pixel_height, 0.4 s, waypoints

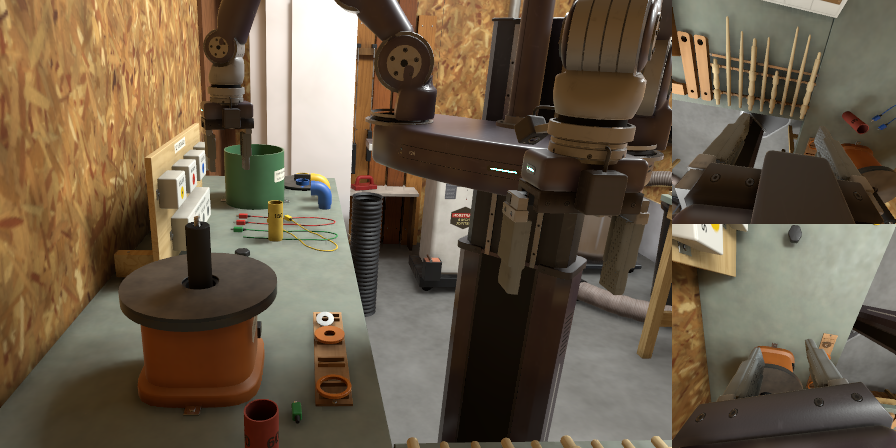R -209 231 1026, 0 100 -1, 92 0 40, 58. L 228 207 461, 0 100 -1, -100 0 -5, 94. Base. Camera 541, 1 32 95, 100 -3 0

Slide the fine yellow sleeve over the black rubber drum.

R252165270501514500500 L561277334 B500500500
